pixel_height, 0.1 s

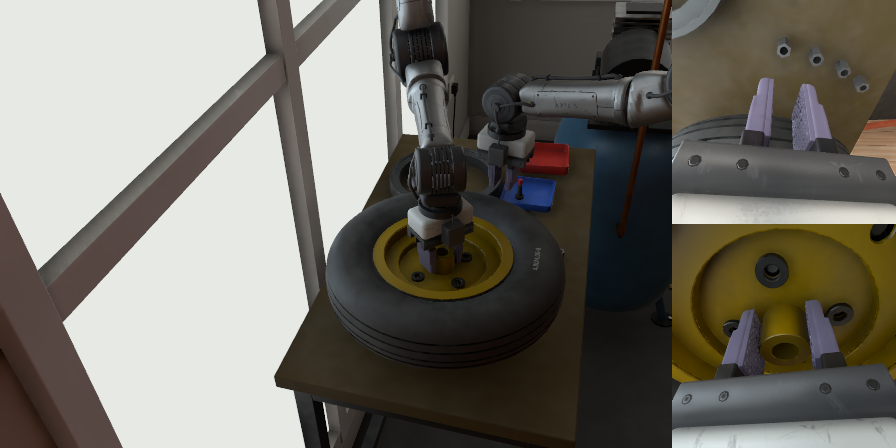R 108 710 858, 0 100 1, 90 0 43, 38. L 259 708 1079, 0 100 1, 84 1 -55, 21. Camera 837, -6 59 81, 100 10 0

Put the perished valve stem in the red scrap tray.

R439254132500500500462 L502178128
